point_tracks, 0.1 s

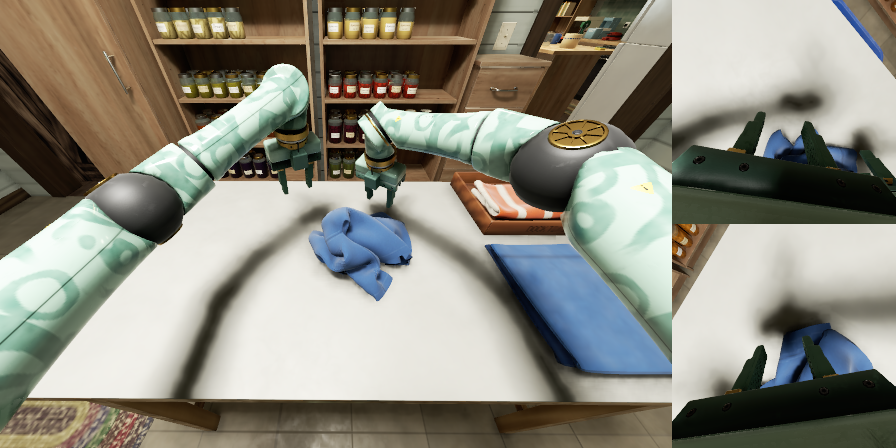R 119 -70 611, 15 58 80, 79 42 -45, 51. L -96 -97 555, -5 63 77, 89 -32 32, 51. Base. Head 0 43. Camera 435, 0 -73 -68
0: (379.0, 162.3, 0.514)
1: (367.6, 192.6, 0.627)
2: (390.3, 202.2, 0.595)
10: (291.3, 139.4, 0.462)
11: (309.5, 180.3, 0.566)
12: (282.2, 187.9, 0.544)
base: (0.000, 0.000, 0.000)
head: (-0.001, 0.752)

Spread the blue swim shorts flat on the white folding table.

0: (377.6, 169.0, 0.525)
1: (366.4, 197.7, 0.637)
2: (389.1, 206.7, 0.607)
10: (288.4, 140.9, 0.462)
11: (307.9, 182.0, 0.565)
12: (280.2, 187.4, 0.548)
